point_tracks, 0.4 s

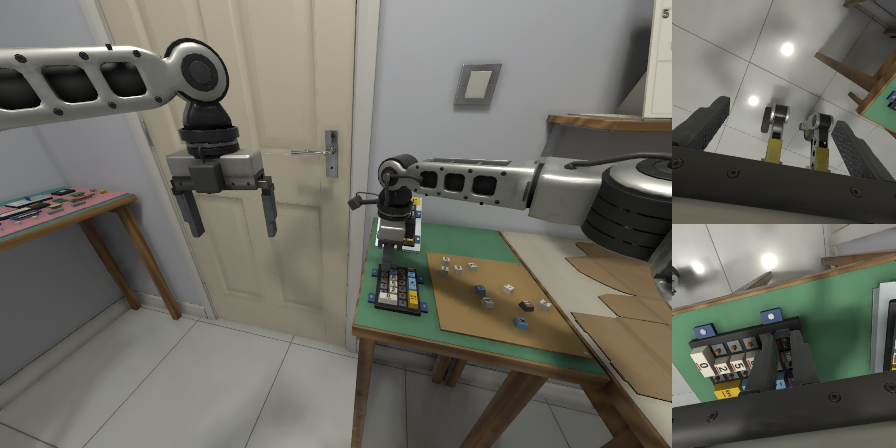R 117 87 517, 0 88 48, 24 -47 85, 15. L -165 7 365, 0 88 48, 100 0 0, 110. Base. Camera 354, 0 -88 -48
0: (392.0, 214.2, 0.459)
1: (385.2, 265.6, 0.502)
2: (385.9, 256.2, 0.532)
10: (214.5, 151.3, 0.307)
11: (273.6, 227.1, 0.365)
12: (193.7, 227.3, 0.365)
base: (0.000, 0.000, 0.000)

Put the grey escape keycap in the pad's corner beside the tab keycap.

0: (391.8, 214.8, 0.460)
1: (384.9, 268.2, 0.496)
2: (385.9, 254.9, 0.539)
